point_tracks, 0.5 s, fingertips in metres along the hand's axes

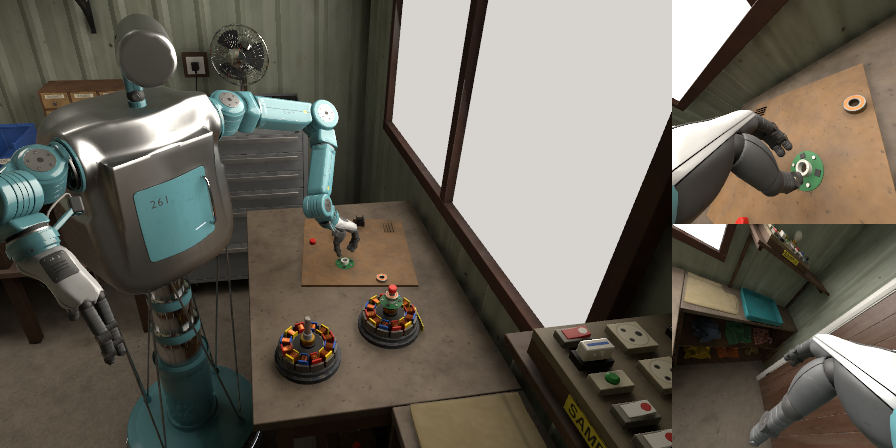R -356 158 709, -2 84 54, 79 35 -51, 96, tips 15 -12 123, 21 106 124, 4 106 125. L 29 84 1543, -3 84 54, -74 35 -58, 34, tips 15 -22 124, 23 -71 125, 7 -71 125. Base. Camera 960, 2 -84 -54
0: (70.0, 265.8, 0.645)
1: (72.1, 313.4, 0.739)
2: (114.2, 349.8, 0.680)
3 thumb: (0.015, -0.012, 0.123)
4 index: (0.021, 0.106, 0.124)
5 middle: (0.004, 0.106, 0.125)
10: (345.6, 217.2, 1.478)
11: (338.0, 252.4, 1.527)
12: (350.3, 246.0, 1.558)
13 thumb: (0.015, -0.022, 0.124)
14 index: (0.023, -0.071, 0.125)
15 middle: (0.007, -0.071, 0.125)
base: (0.000, 0.000, 0.000)

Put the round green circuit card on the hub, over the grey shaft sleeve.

0: (70.0, 265.8, 0.645)
1: (72.1, 313.4, 0.739)
2: (114.2, 349.7, 0.680)
10: (345.1, 226.5, 1.495)
11: (337.5, 261.0, 1.544)
12: (349.7, 254.5, 1.575)
13 thumb: (0.015, -0.023, 0.124)
15 middle: (0.007, -0.072, 0.125)
